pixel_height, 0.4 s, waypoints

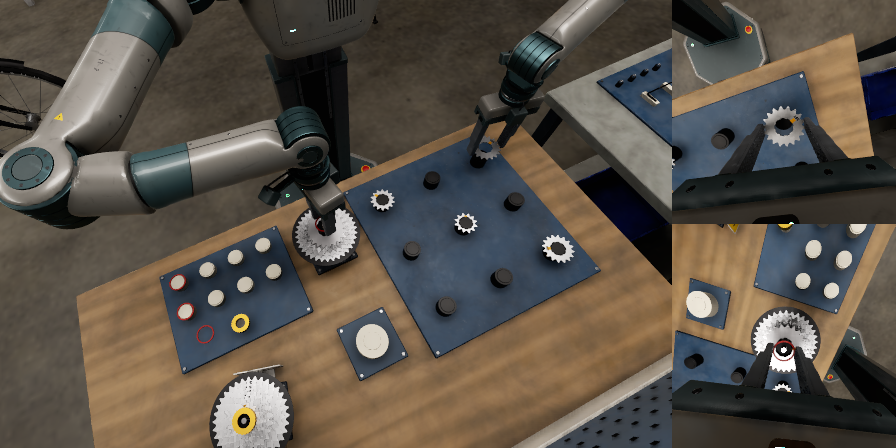R -66 651 316, 3 100 -4, -56 5 82, 39. L 347 726 558, -1 100 0, 97 1 26, 73. Base. Camera 799, -5 90 43, 100 6 0

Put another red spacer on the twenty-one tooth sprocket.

R323223139501500501490 L486144074500500500490 B500500500
